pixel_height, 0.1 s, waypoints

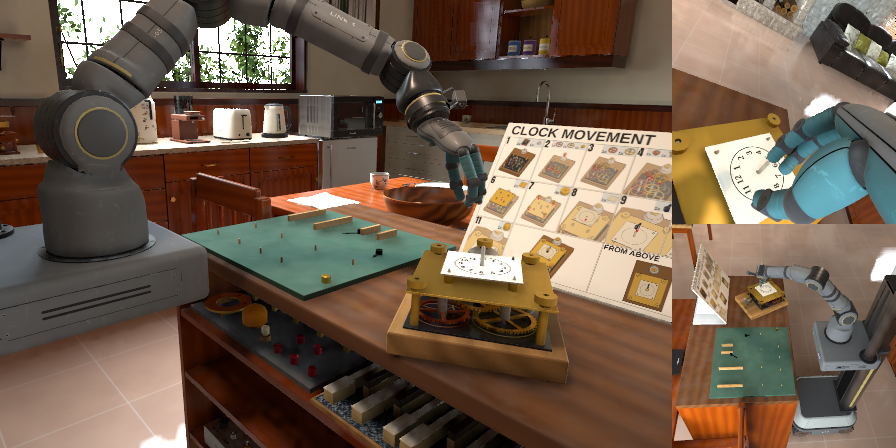R 185 139 683, 23 97 0, 25 -6 -97, 24, tips 13 21 105, 20 57 106, 5 57 106. Base. Camera 323, 0 26 97, 100 -1 0

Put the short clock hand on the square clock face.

R444185187493439525499t500500500i500500500m500500500 B500500500
